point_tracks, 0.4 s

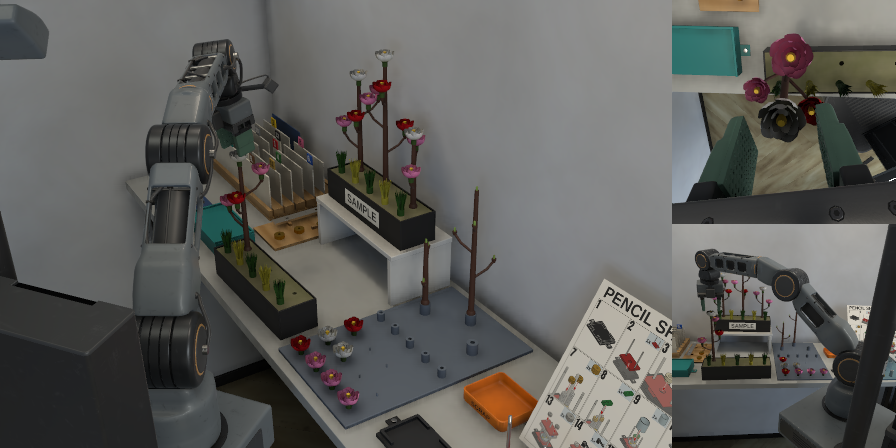R -201 -163 1772, 16 80 57, 65 34 -67, 48. Camera 1816, -3 -88 -48
0: (222.2, 90.1, 1.703)
1: (226.6, 138.0, 1.795)
2: (245.9, 147.4, 1.749)

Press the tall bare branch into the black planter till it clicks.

0: (248.7, 81.0, 1.658)
1: (252.4, 130.6, 1.749)
2: (272.9, 140.0, 1.704)
